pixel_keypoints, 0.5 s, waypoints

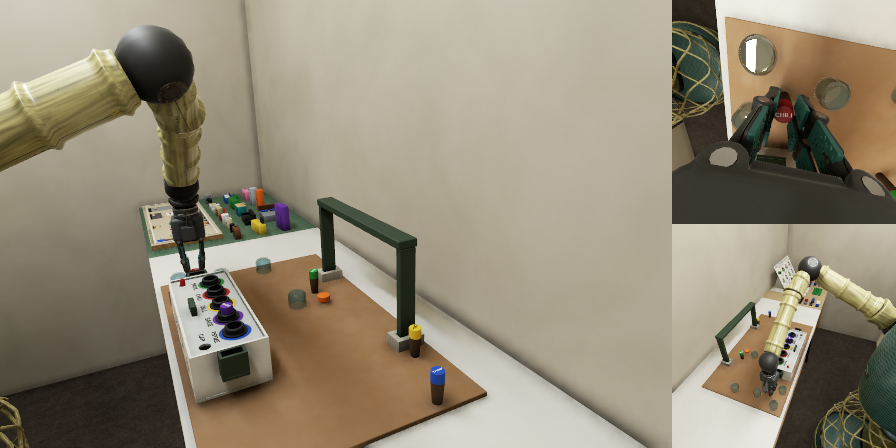R -381 119 1212, 5 96 29, 95 -14 27, 22. Base. Camera 538, -5 -95 -30

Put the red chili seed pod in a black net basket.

R350470478350536479364533478 B500500500
